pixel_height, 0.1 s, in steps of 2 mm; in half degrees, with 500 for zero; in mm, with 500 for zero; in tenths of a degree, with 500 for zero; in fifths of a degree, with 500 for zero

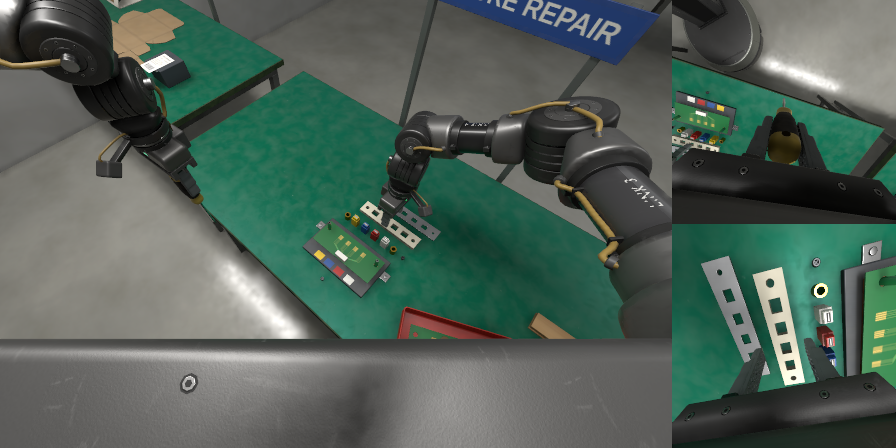R 160 690 426, 0 100 0, -67 0 -74, 55. L -301 454 354, 0 100 -1, -80 0 60, 32. Base. Head 0 60. Camera 1529, 0 87 50, 100 0 0

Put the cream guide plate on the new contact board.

R390218409 L185183537500500500468 B500500500
